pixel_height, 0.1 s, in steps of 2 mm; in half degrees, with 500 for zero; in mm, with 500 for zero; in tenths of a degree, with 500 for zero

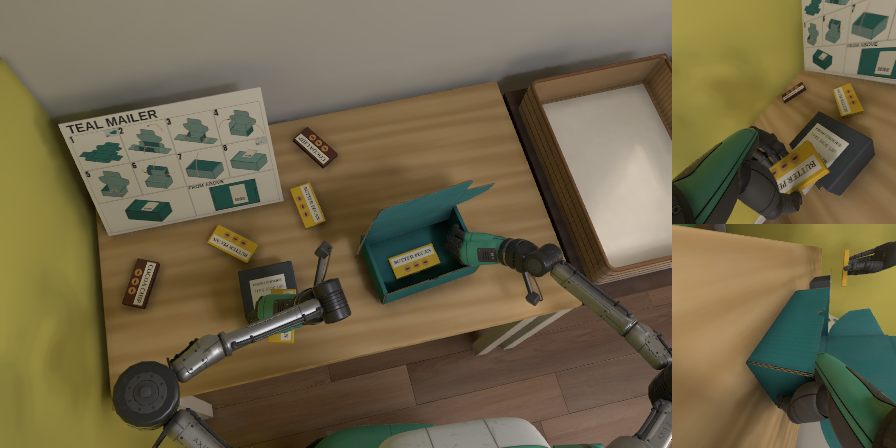R 295 1288 476, -10 71 69, -97 7 -22, 4, tips 14 44 123, 21 62 123, 4 63 124, -12 63 121, -27 63 110. L -114 1192 277, -1 100 1, 100 1 -4, 48, tips 15 -13 124, 21 -76 125, 4 -76 125, -13 -76 122, -28 -90 109. Base. Camera 2121, 0 93 37, 100 0 0

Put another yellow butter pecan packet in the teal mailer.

R463240412499500499496t507536478i500485495m500491496r500494498l500499500 L316307463499530500485t500492499i500506499m500501500r500501500l500500500 B500500500
